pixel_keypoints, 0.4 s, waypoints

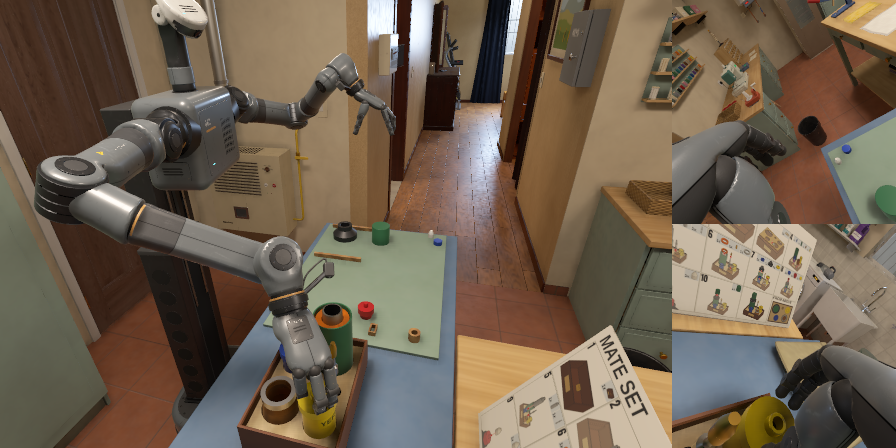R -32 272 608, 4 90 43, 40 38 -83, 46, tips 17 15 124, 26 78 125, 6 76 125, -13 40 67. L 125 -310 1213, 4 89 46, -99 -2 12, 96, tips 17 13 122, 29 -106 123, 6 -107 125, -18 -107 121. Base. Camera 663, -4 -89 -46

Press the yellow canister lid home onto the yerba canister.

R475660500475724493485761509t500506500i500494499m500495499r500500500 L537303500 B500500500
